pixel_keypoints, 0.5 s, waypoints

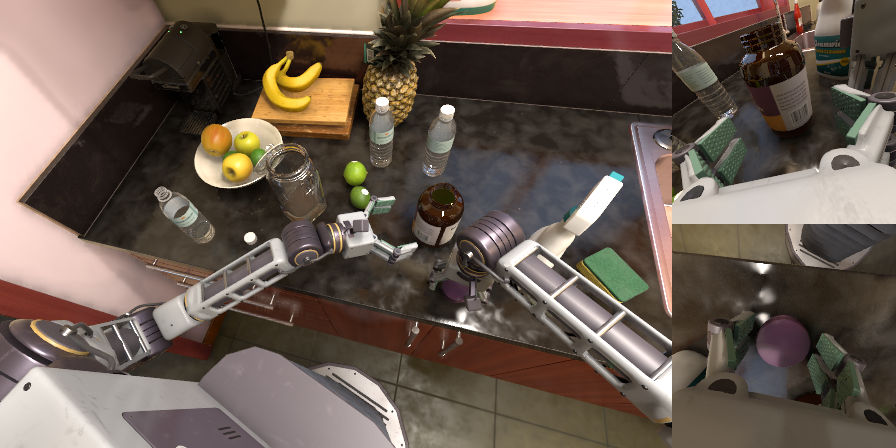R 265 138 703, 11 48 87, -89 -34 30, 80. L 148 5 717, 94 -15 30, 29 82 -49, 112. Camera 726, -11 -48 -87

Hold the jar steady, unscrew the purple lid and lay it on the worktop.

R645537383662593391595555411 L515515500576540500553467500
